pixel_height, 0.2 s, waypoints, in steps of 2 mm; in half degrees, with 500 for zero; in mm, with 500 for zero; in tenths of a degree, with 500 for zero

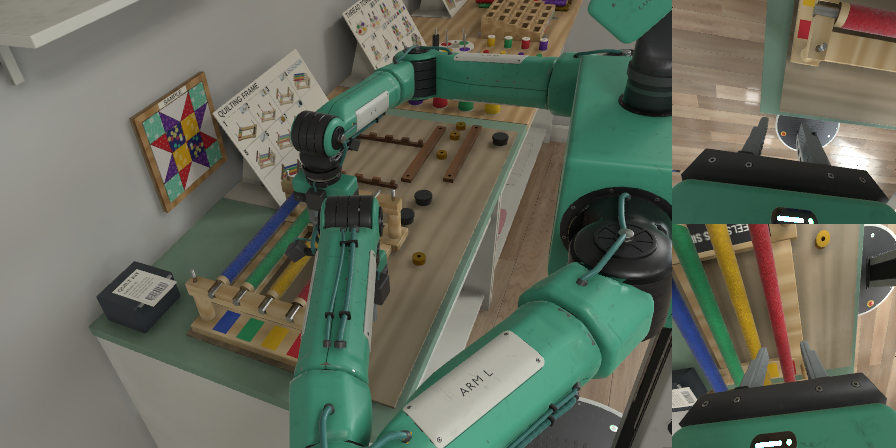R -79 662 833, 0 100 0, 90 0 -44, 47. L -27 666 591, 0 100 0, 47 0 88, 46. Base. Camera 1677, -6 61 79, 99 10 0

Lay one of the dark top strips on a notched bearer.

R349208509500500499500 L362324505500500500500 B500500500
